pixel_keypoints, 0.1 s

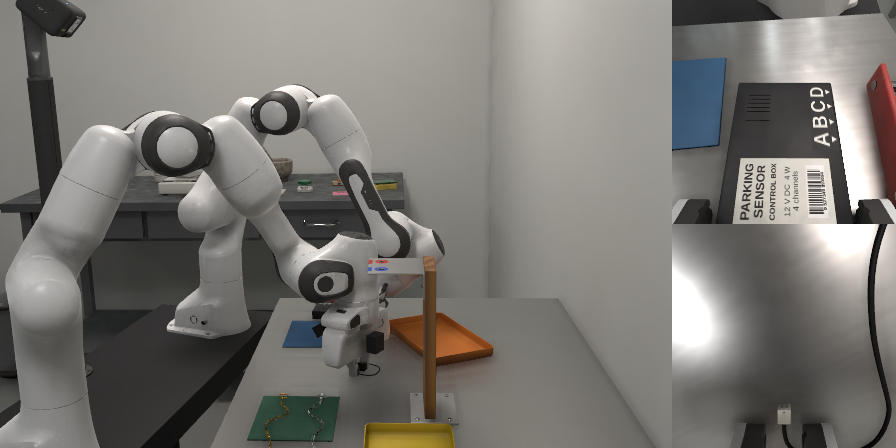R 47 297 1559, 3 97 22, 57 -20 80, 20. L 36 210 1907, -76 59 28, 18 -23 96, 80. Camera 1457, -3 -97 -22

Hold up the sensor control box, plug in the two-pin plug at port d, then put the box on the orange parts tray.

R521634501516721501527711501 L548586501514616501508636501
